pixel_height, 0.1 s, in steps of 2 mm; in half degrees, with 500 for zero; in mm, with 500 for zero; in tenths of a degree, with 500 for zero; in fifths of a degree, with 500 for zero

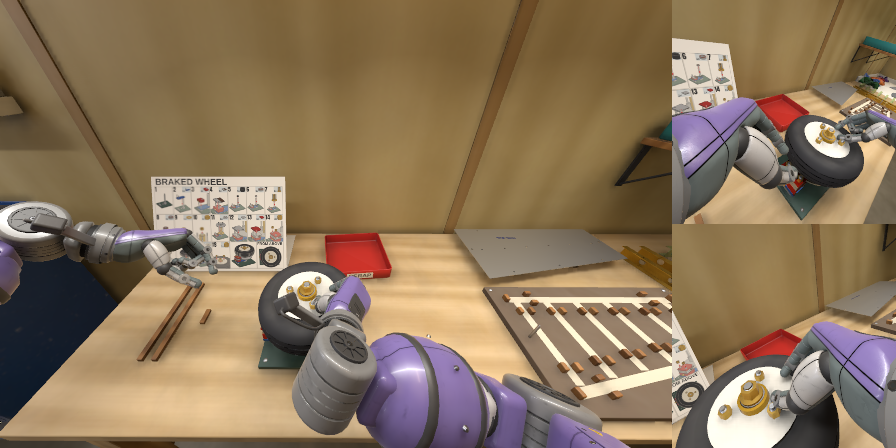R -19 367 291, -44 68 58, 74 -9 67, 11, tips 15 30 124, 15 66 125, 6 44 74, -10 40 66. L -247 312 290, 67 67 -32, -43 0 -90, 9, tips 15 -30 125, 15 -64 125, 6 -44 74, -10 -40 66. Base. Head 0 34. Camera 1359, 0 56 83, 100 0 0

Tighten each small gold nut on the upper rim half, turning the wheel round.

R325294493499500499506t495494501i499500500m500500500r500500500 L202273523500500500499t500501500i500500500m500500500r500500500 B500500500
